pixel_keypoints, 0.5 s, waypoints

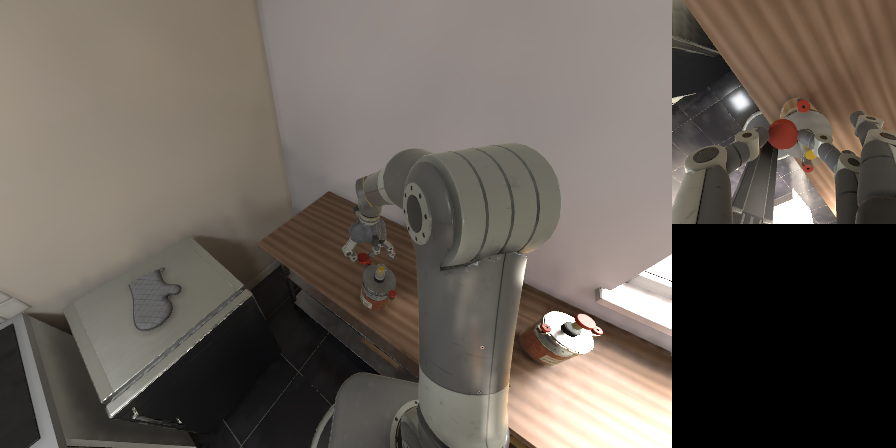R 98 110 794, 0 71 70, 95 -21 22, 38, tips 0 -33 175, 30 95 176, 0 28 178, -30 94 176. Base. Camera 882, 0 -72 -69

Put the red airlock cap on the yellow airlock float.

R551520464540558469551553465t500504500i500501499m500495499r500502500 B500500500
